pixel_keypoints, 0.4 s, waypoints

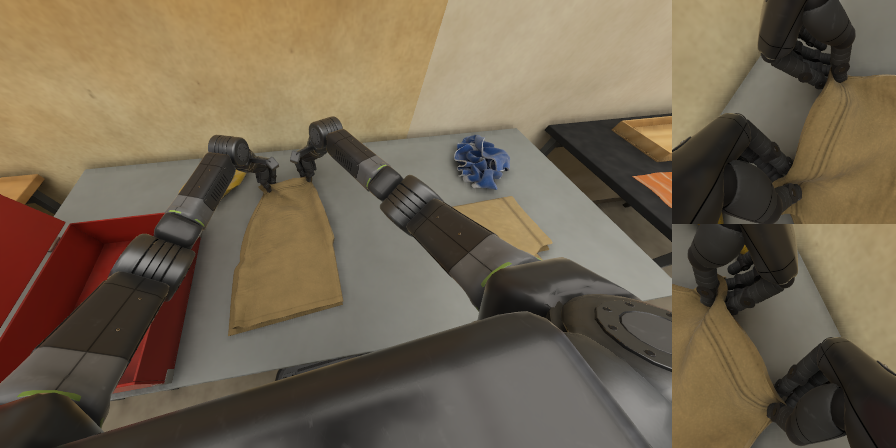R -101 -163 782, 7 61 79, -74 -49 45, 0, tips 18 39 123, 22 54 127, 3 48 126, -13 47 121, -28 49 109. L -221 -127 757, -4 63 77, -29 73 -62, 2, tips 16 -34 124, 22 -52 126, 4 -49 126, -13 -48 122, -27 -49 109. Base. Head -14 54. Camera 595, 1 -56 -83

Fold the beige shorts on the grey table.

R466376430473426444468422443t503537479i496471486m503487492r500501500l500500500 L421390425430440445432436436t505459478i496527486m502513493r500500499l500500500 B500500500
